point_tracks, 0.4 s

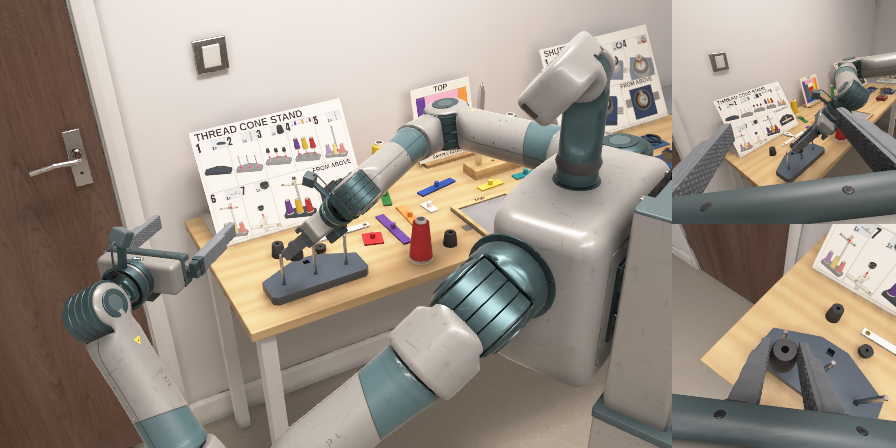R -91 54 1604, -51 44 74, 59 -46 67, 33. L -238 7 1209, 32 -43 84, 94 9 -32, 128. Base. Camera 1019, -6 -85 -52
0: (320.4, 223.7, 1.515)
1: (285.6, 253.6, 1.586)
2: (300.8, 241.9, 1.622)
10: (151.4, 262.0, 1.108)
11: (230.8, 231.2, 1.185)
12: (151.6, 223.2, 1.232)
base: (0.000, 0.000, 0.000)

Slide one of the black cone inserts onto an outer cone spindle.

0: (304.5, 219.1, 1.539)
1: (272.4, 247.8, 1.613)
2: (284.9, 238.6, 1.642)
10: (151.3, 261.9, 1.108)
11: (230.7, 231.2, 1.185)
12: (151.5, 223.2, 1.233)
